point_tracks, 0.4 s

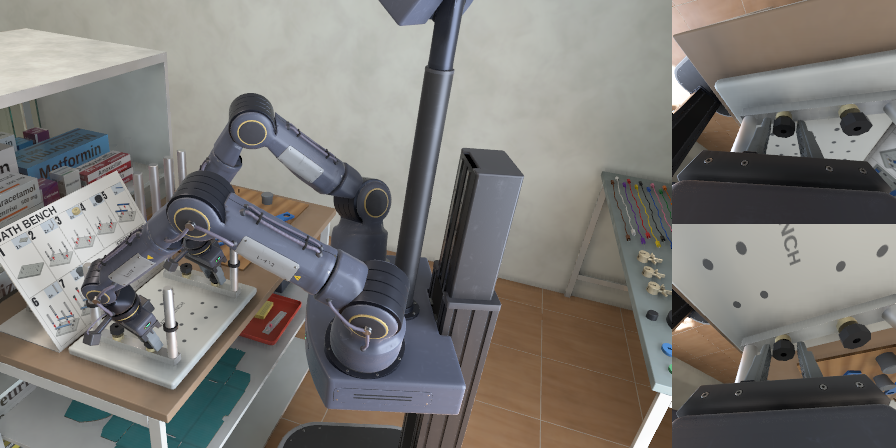R -323 139 1445, 15 66 73, -83 -32 46, 37. L -415 260 1210, 15 67 73, -82 -33 47, 36. Base. Camera 1618, 8 -88 -47
0: (199.0, 246.8, 1.357)
1: (221.7, 279.2, 1.432)
2: (206.2, 271.4, 1.458)
10: (126.0, 309.7, 1.122)
11: (141.0, 334.1, 1.223)
12: (157.6, 344.8, 1.196)
base: (0.000, 0.000, 0.000)

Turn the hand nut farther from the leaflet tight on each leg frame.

0: (197.3, 246.0, 1.362)
1: (219.2, 279.2, 1.433)
2: (208.8, 271.7, 1.459)
10: (124.3, 307.9, 1.127)
11: (144.0, 334.0, 1.223)
12: (155.0, 344.3, 1.197)
